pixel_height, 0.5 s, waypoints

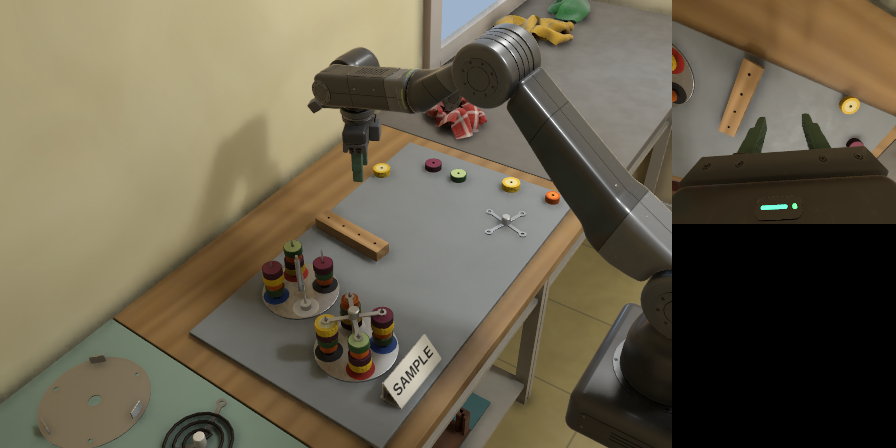R -3 857 1231, 0 100 0, 18 0 98, 51. Base. Camera 983, -4 63 77, 100 6 0

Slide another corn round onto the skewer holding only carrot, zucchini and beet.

R378150081500535500500 B500500500
